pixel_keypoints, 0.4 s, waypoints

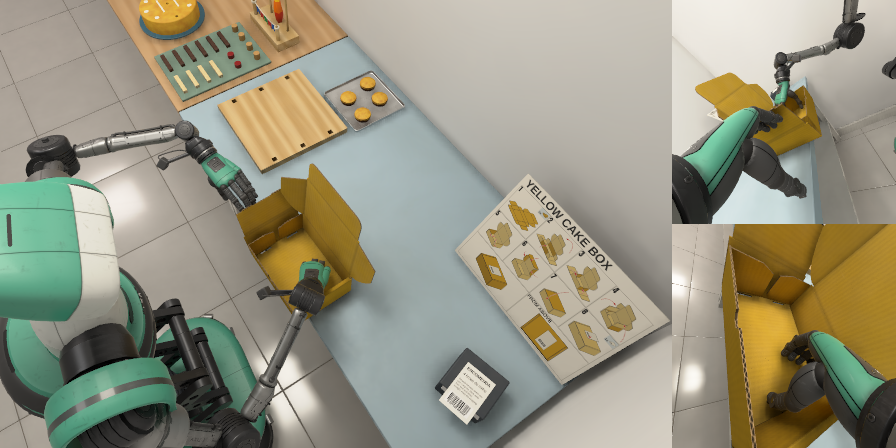R -69 166 1267, 2 48 88, 6 -88 48, 63, tips 15 8 124, 21 86 125, 4 86 125, -13 86 122, -28 90 109. L -271 -55 1287, 31 72 62, -62 -34 71, 96, tips 15 12 123, 22 -109 123, 4 -106 125, -13 -107 122, -28 -104 102. Base. Camera 1965, -1 -48 -88

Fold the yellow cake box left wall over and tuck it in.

R470569510472620506474572510t501500500i500499500m501503501l500499500 L366395473373437479401453492t500500501i500501500m501499500r500500500l499500499 B500500500
